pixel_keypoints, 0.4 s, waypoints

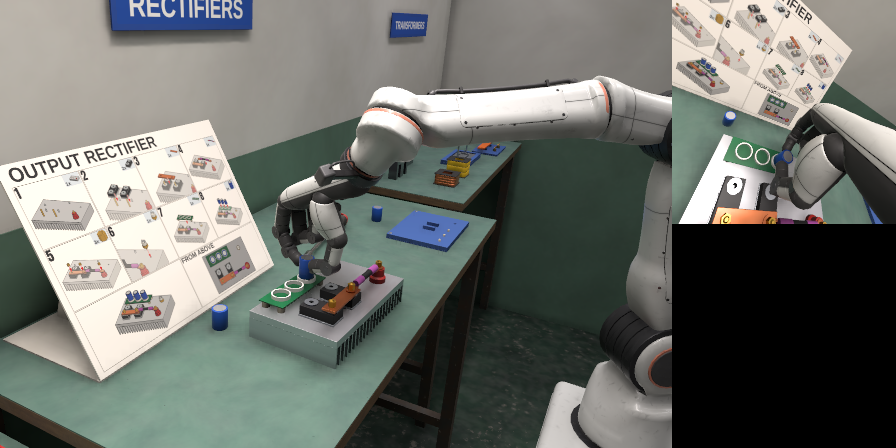R -48 73 918, -6 93 36, -71 -29 64, 8, tips 25 45 154, 25 85 156, 9 64 89, -15 61 79, -31 60 72. Base. Camera 476, 6 -93 -36

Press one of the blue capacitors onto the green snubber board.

R473463501474570504466564498t501510496i502491496m500500500r500500500l501499501 B500500500
